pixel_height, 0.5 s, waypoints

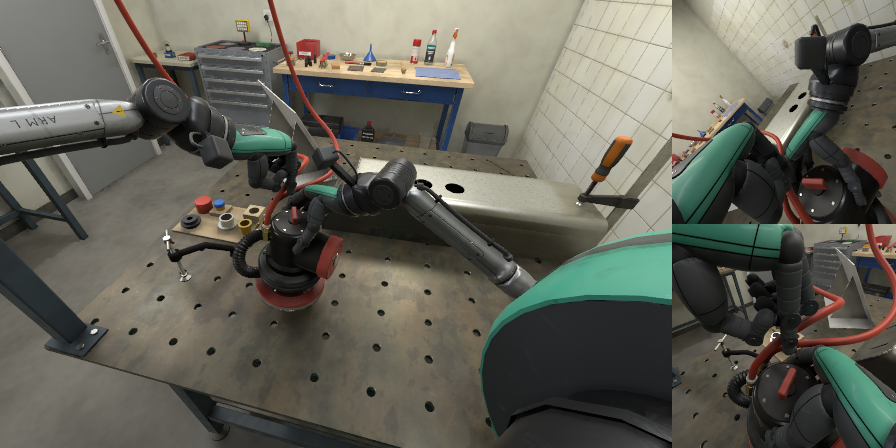R -77 357 403, -60 77 -22, -32 2 95, 77, tips 10 5 124, 21 96 125, 2 98 126, -14 96 121, -27 88 110. L -77 274 421, 21 96 17, -74 27 -62, 0, tips 21 -44 80, 17 -49 125, 7 -44 75, -10 -40 66, -22 -38 60. Base. Head -32 38. Camera 564, 1 64 77, 100 -2 0

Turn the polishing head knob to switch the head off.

R291229213500500501485t511561480i499470500m502472497r501493501l500500499 L287188291501500500500t500500500i499500500m500500501r500500500l500500500 B500500500
